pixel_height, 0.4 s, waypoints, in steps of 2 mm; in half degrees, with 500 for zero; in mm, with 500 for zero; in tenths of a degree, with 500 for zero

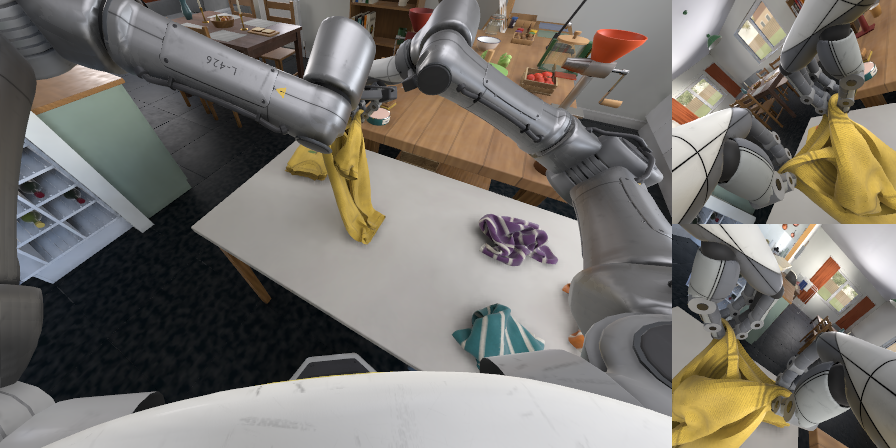R 61 283 546, -12 97 19, -81 -21 55, 0, tips 18 46 133, 25 61 136, 6 60 136, -11 56 132. L -32 283 474, -13 97 19, 24 22 -95, 0, tips 18 -47 132, 24 -61 135, 6 -60 135, -11 -57 131. Base. Camera 1412, 0 80 60, 100 0 0

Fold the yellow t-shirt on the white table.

R357094593507525504500t501516493i498487495m500493497r500499499 L307103593506525504500t501486494i499511496m500504498r500500500
